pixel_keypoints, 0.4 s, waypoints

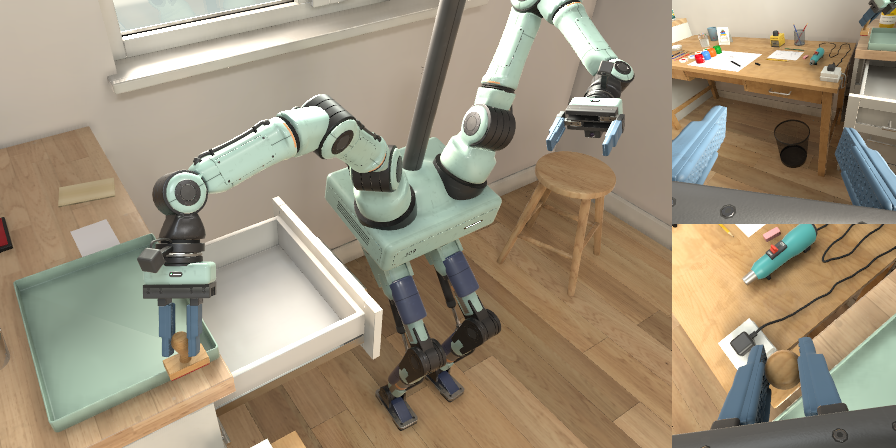R -226 179 833, 1 100 -1, -100 1 0, 27. L 470 -155 1107, -53 69 -49, -77 -17 61, 94. Camera 914, -1 -77 -63

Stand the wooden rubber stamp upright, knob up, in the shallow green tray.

R310501587321612587298613587
